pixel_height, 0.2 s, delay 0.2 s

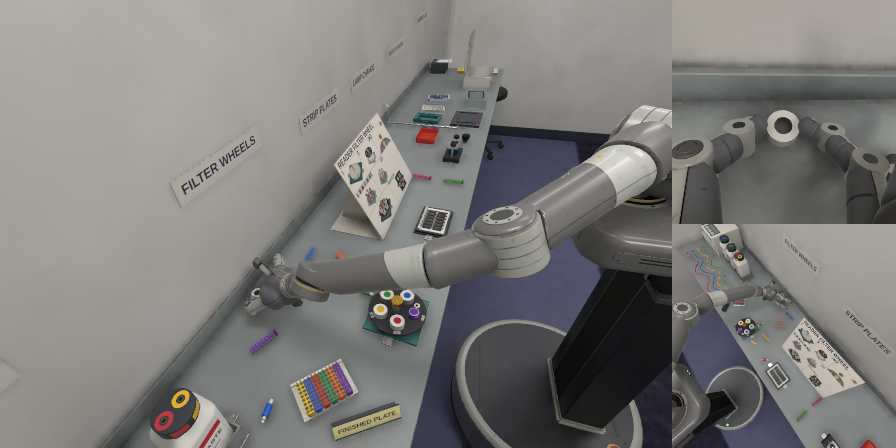R -285 717 612, -66 61 43, 51 -6 86, 30, tips 0 -29 175, 30 117 163, 0 25 178, -30 118 162. Camera 744, -6 62 78, 100 9 0

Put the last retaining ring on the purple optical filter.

R270280082500498500485t500505499i500487509m500491498r500487508
